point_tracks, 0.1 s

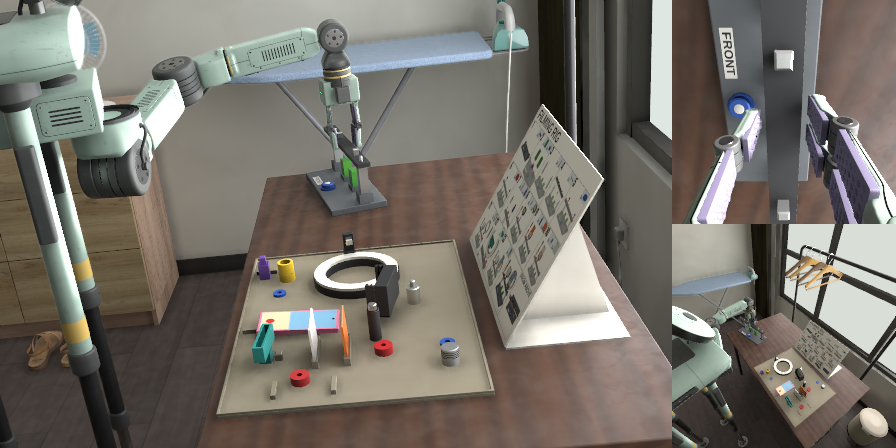R 22 -199 2070, 12 92 38, 97 -20 17, 40. Base. Camera 1497, -11 -92 -38
0: (338.1, 89.0, 2.025)
1: (332.0, 140.9, 2.065)
2: (356.4, 136.3, 2.075)
base: (0.000, 0.000, 0.000)

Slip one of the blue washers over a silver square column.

0: (338.0, 88.1, 2.024)
1: (330.9, 140.3, 2.064)
2: (357.3, 135.3, 2.075)
